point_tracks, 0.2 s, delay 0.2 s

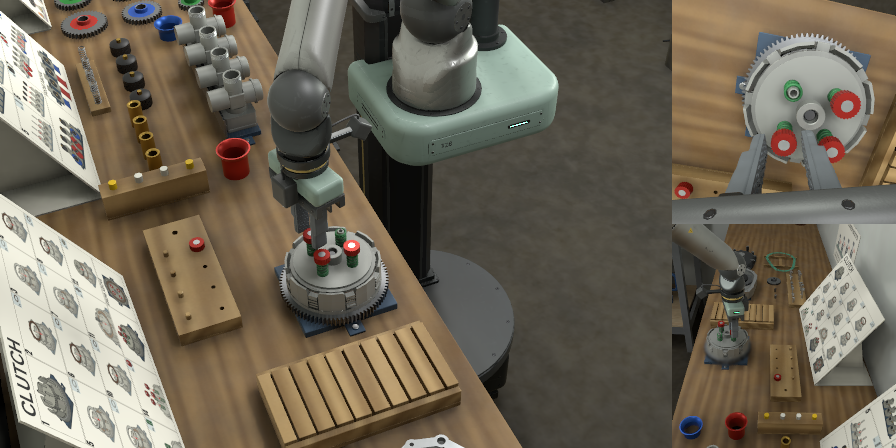R -36 10 1333, 4 73 68, 60 53 -60, 31. Base. Camera 1024, -5 -73 -68
0: (303.6, 163.8, 1.251)
1: (298.9, 220.6, 1.348)
2: (320.1, 239.9, 1.317)
base: (0.000, 0.000, 0.000)

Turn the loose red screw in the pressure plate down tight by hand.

0: (303.5, 163.8, 1.251)
1: (302.9, 228.1, 1.336)
2: (315.9, 231.6, 1.330)
